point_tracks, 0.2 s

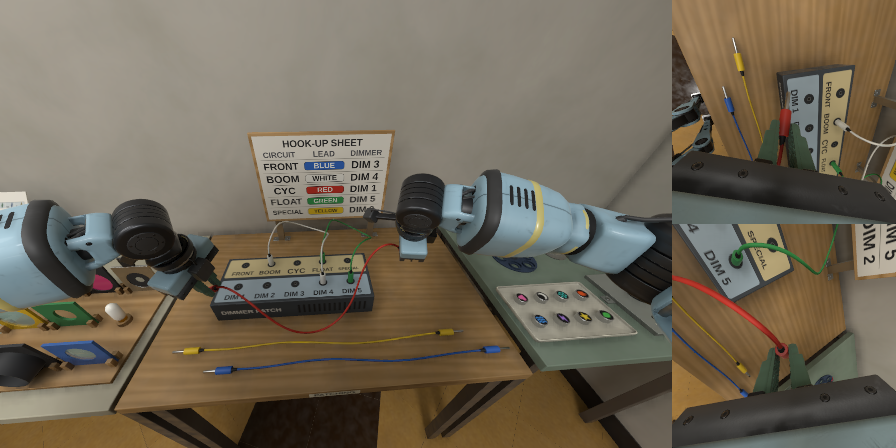R 171 62 544, 17 46 87, 11 -89 45, 15. L -278 140 499, 6 64 77, 27 -75 60, 14. Base. Camera 599, 0 -80 -60
0: (412.0, 226.2, 0.439)
1: (405.8, 255.2, 0.536)
2: (405.3, 241.9, 0.552)
10: (178.1, 258.0, 0.407)
11: (215.1, 279.0, 0.510)
12: (205.8, 293.2, 0.489)
base: (0.000, 0.000, 0.000)

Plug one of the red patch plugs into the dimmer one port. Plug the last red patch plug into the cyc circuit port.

0: (403.1, 215.3, 0.430)
1: (392.3, 242.4, 0.533)
2: (393.2, 234.7, 0.542)
10: (169.7, 248.2, 0.405)
11: (211.0, 274.4, 0.501)
12: (206.1, 282.8, 0.489)
